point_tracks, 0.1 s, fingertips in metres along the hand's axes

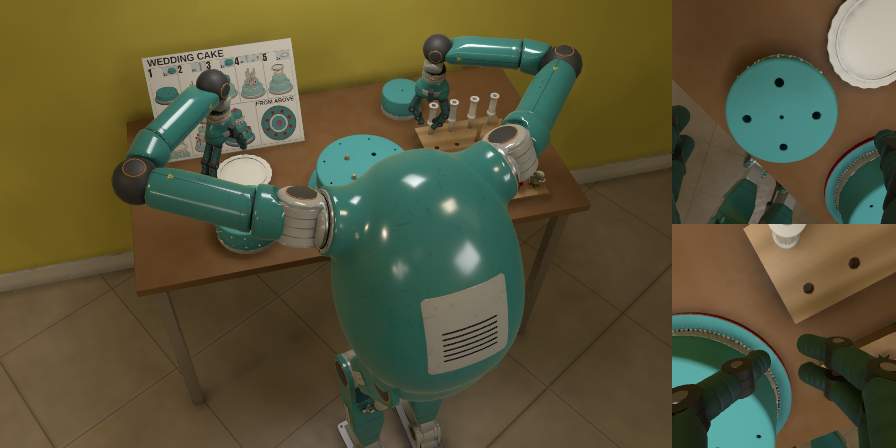R 253 -284 1859, 0 65 76, 98 16 -14, 19, tips 0 -18 146, 12 17 146, -12 18 146. L -269 -151 1661, 0 65 76, 47 -67 58, 126, tips 0 75 145, 12 -74 147, -12 -74 147. Base. Camera 2104, 0 -65 -76
0: (431.7, 84.8, 1.767)
1: (420.1, 118.8, 1.862)
2: (434.1, 120.8, 1.856)
3 thumb: (0.000, -0.018, 0.146)
4 index: (0.012, 0.017, 0.146)
5 middle: (-0.012, 0.018, 0.146)
10: (218.9, 124.4, 1.570)
11: (241.7, 143.8, 1.703)
12: (208.1, 180.5, 1.619)
13 thumb: (0.000, 0.075, 0.145)
14 index: (0.012, -0.074, 0.147)
15 middle: (-0.012, -0.074, 0.147)
base: (0.000, 0.000, 0.000)

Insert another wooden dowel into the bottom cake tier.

0: (453.6, 81.4, 1.788)
1: (441.0, 114.7, 1.884)
2: (454.9, 117.8, 1.875)
3 thumb: (0.000, -0.018, 0.145)
4 index: (0.012, 0.018, 0.146)
10: (218.9, 124.4, 1.570)
11: (241.7, 143.8, 1.703)
12: (208.1, 180.4, 1.619)
